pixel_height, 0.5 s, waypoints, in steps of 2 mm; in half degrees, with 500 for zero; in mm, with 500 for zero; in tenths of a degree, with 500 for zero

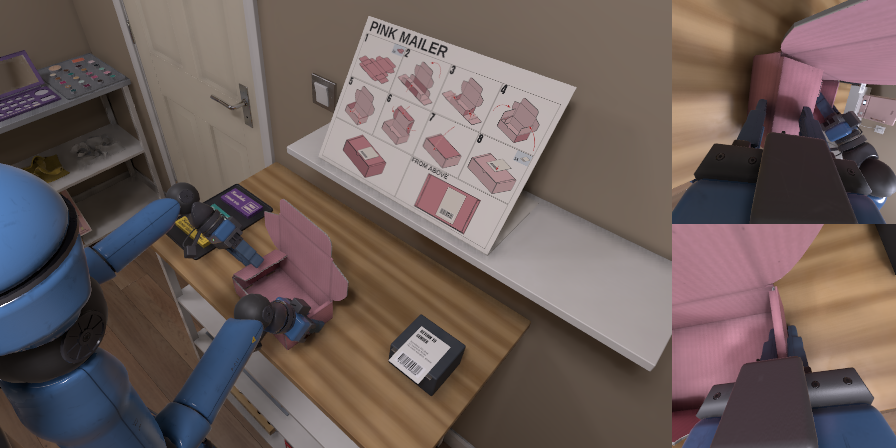R -53 935 633, 49 77 41, 65 -1 -76, 13. L -208 874 774, 67 70 -25, 49 -67 -56, 48. Base. Camera 1808, 0 70 72, 100 0 0

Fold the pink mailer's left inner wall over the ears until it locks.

R315324433502501497487 L257263462545495528496 B500500500
